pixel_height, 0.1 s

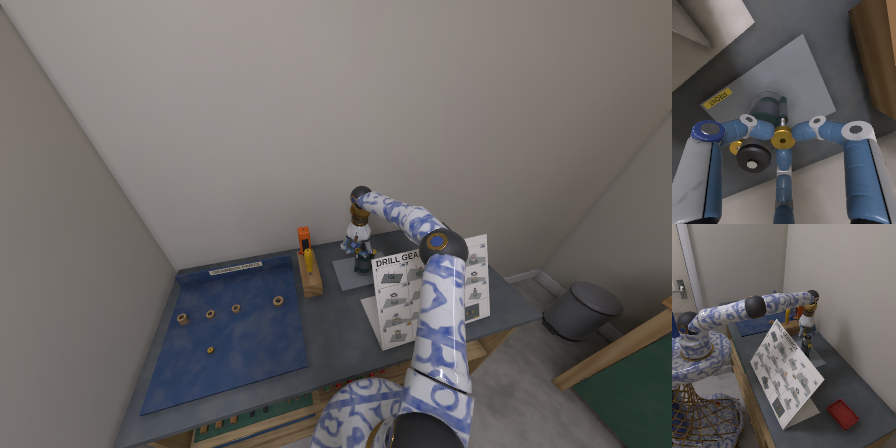R 83 631 635, 0 100 0, -70 0 72, 21, tips 0 -20 132, 15 9 131, -16 9 132. Base. Camera 754, 0 61 79, 100 0 0

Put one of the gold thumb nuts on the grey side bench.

R356245166500498500485t500503499i497498498m503498498 B500500500
